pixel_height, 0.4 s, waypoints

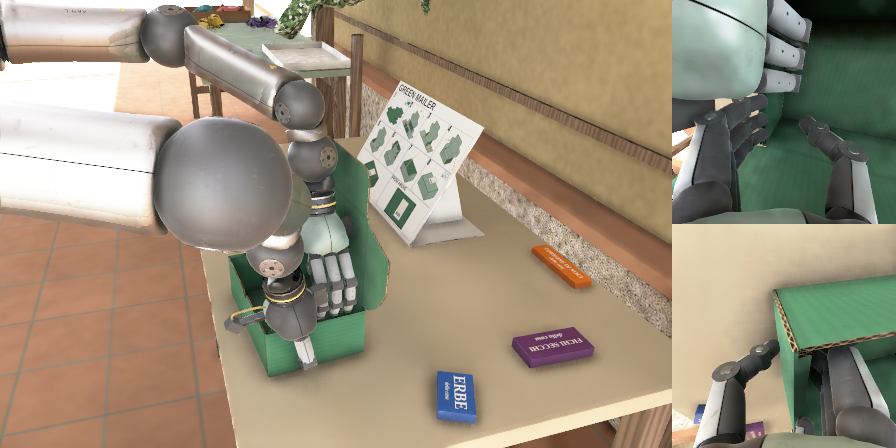R -48 602 696, 12 96 23, -40 -17 90, 7, tips 0 -13 144, 23 11 145, 0 11 147, -23 12 147. L -8 535 749, 11 96 -25, -36 27 89, 36, tips 0 27 145, 23 -27 147, 0 -27 147, -23 -27 147. Base. Camera 631, 1 47 88, 100 -1 0

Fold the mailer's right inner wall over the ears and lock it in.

R302353027500500500510t500493500i500507500m500507500r500507500 L328300094501500501500t500502500i500501499m500501499r500501501 B500500500
